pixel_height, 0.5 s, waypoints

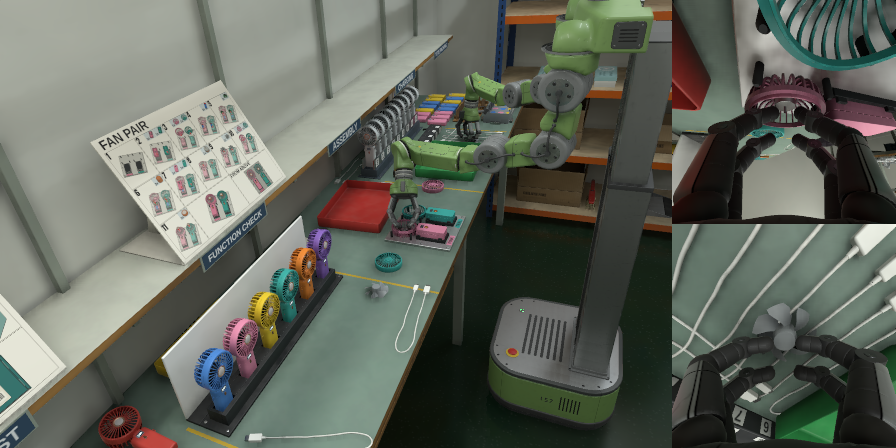R 510 897 2144, -10 99 -3, 34 0 -94, 20, tips 18 -17 130, 18 19 130, -18 18 131, -18 -18 130. L 133 862 1390, -11 76 -64, 98 -1 -18, 15, tips 18 18 147, 18 -13 145, -18 -17 147, -18 18 147. Base. Camera 913, -5 51 86, 99 10 0

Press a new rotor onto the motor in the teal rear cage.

R466138015500500500503t500497500i500500501m500491500r500509500 L402224051500500500515t500500500i500484504m500500500r500500500 B500500500
